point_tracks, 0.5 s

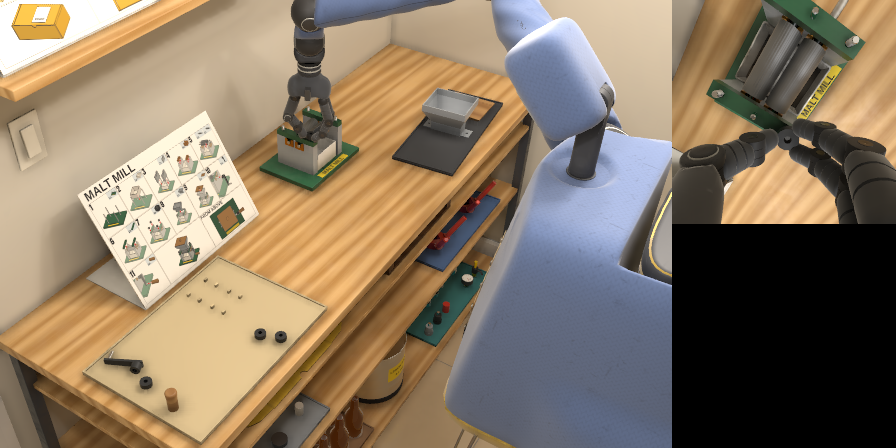R -71 -245 2140, -2 78 62, 100 6 -5, 13, tips 0 -18 176, 15 18 178, -15 17 177. Base. Camera 1297, 1 -78 -63
0: (308.3, 90.9, 2.066)
1: (302.2, 130.5, 2.141)
2: (314.5, 131.2, 2.140)
3: (0.000, -0.018, 0.176)
4: (0.015, 0.018, 0.178)
5: (-0.015, 0.017, 0.177)
base: (0.000, 0.000, 0.000)

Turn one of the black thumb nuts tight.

0: (308.7, 90.4, 2.068)
1: (307.2, 128.5, 2.149)
2: (310.7, 132.1, 2.136)
3: (0.000, -0.007, 0.171)
4: (0.015, 0.008, 0.174)
5: (-0.015, 0.011, 0.175)
